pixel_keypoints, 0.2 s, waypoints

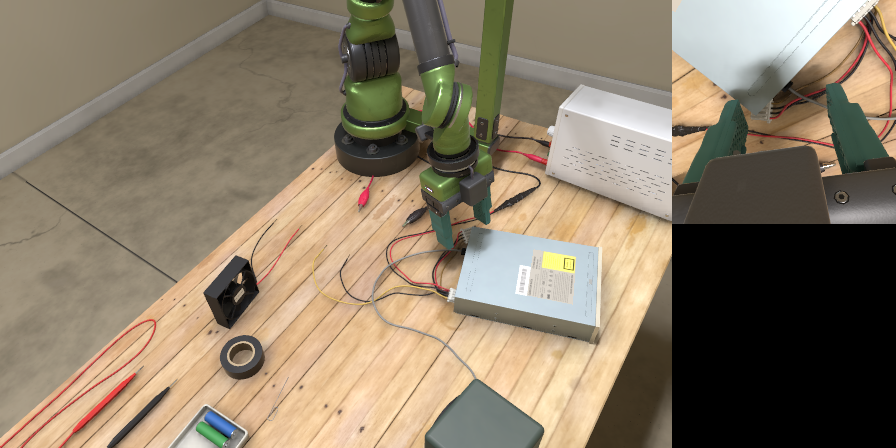R 197 4 830, 25 71 65, -83 51 -24, 63. Camera 1444, -11 -70 -71

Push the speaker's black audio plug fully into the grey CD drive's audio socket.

R618420501672498461602524521
